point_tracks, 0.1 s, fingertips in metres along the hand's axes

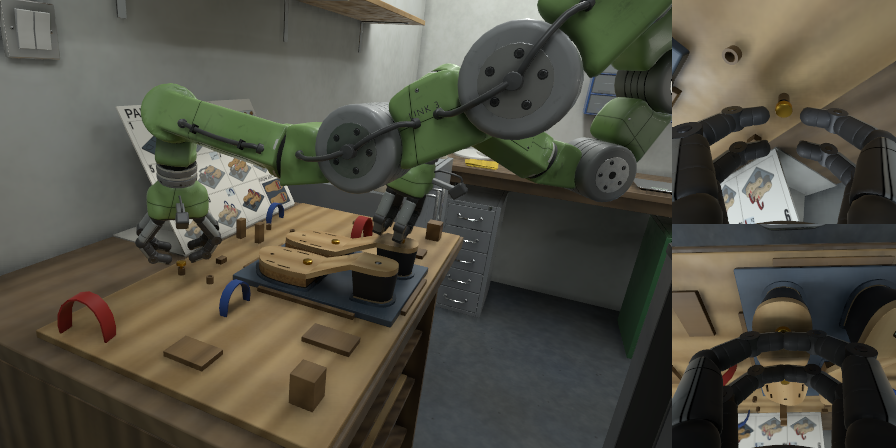R 96 22 801, -27 88 40, -41 27 -87, 0, tips 19 -5 128, 18 5 128, -18 5 130, -18 -5 131. L -268 56 785, -15 84 52, -93 5 -35, 26, tips 19 21 131, 18 -21 131, -18 -21 131, -18 21 131. Base. Camera 365, 7 -94 -33
0: (412.3, 173.0, 0.753)
1: (391.0, 234.1, 0.810)
2: (387.5, 237.4, 0.793)
3 thumb: (0.019, -0.005, 0.128)
4 index: (0.018, 0.005, 0.128)
5 middle: (-0.018, 0.005, 0.130)
6 ring: (-0.018, -0.005, 0.131)
10: (177.0, 194.9, 0.722)
11: (165.0, 256.8, 0.776)
12: (193.1, 254.8, 0.793)
13 thumb: (0.019, 0.021, 0.131)
14 index: (0.018, -0.021, 0.131)
15 middle: (-0.018, -0.021, 0.131)
16 ring: (-0.018, 0.021, 0.131)
base: (0.000, 0.000, 0.000)

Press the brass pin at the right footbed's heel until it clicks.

0: (412.7, 173.5, 0.754)
1: (390.8, 234.2, 0.811)
2: (387.3, 237.5, 0.794)
3 thumb: (0.019, 0.005, 0.121)
4 index: (0.018, -0.012, 0.116)
5 middle: (-0.018, -0.017, 0.114)
6 ring: (-0.018, 0.017, 0.114)
10: (177.1, 194.7, 0.722)
11: (165.2, 256.7, 0.777)
12: (193.1, 254.6, 0.793)
